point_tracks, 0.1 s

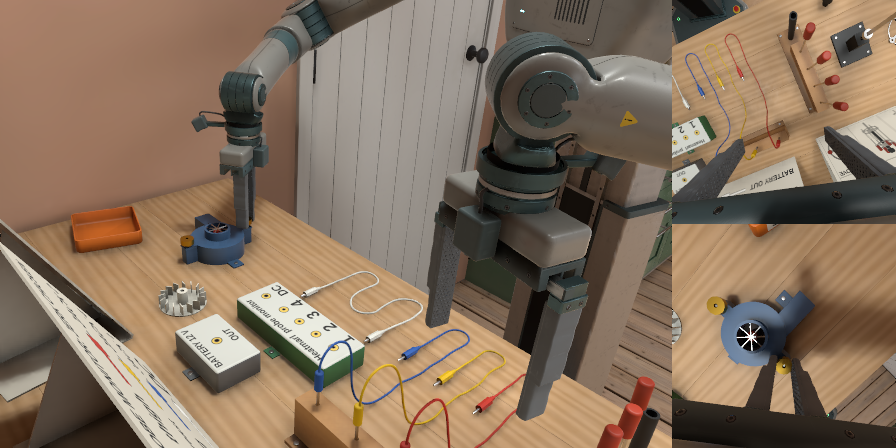R -184 -11 1177, -5 89 46, 23 -44 87, 23. L 139 125 556, -5 89 46, 45 43 -78, 128. Base. Camera 1396, 5 -89 -46
0: (243.3, 162.3, 1.122)
1: (240.4, 222.1, 1.158)
2: (248.2, 213.0, 1.196)
10: (502.7, 245.1, 0.500)
11: (534.9, 406.2, 0.498)
12: (434.5, 311.1, 0.613)
base: (0.000, 0.000, 0.000)

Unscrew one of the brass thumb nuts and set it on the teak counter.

0: (243.4, 162.3, 1.122)
1: (246.0, 219.7, 1.169)
2: (243.2, 215.4, 1.185)
10: (502.8, 245.7, 0.500)
11: (535.0, 406.8, 0.498)
12: (434.6, 311.5, 0.613)
